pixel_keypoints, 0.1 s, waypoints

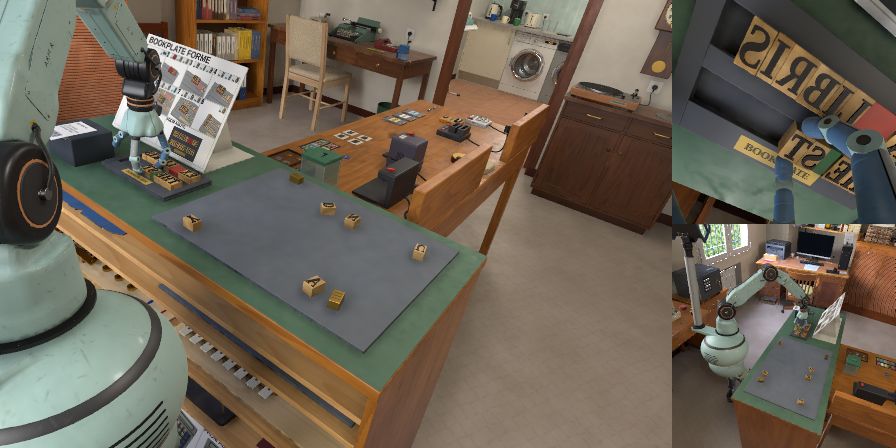R -481 -149 1123, -17 83 53, 82 41 -39, 94, tips 0 -111 126, 23 14 148, -23 13 147. Base. Camera 1412, 14 -85 -51

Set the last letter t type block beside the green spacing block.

R307343500294399502326424499t500501501i504502500m495503500 B499500500
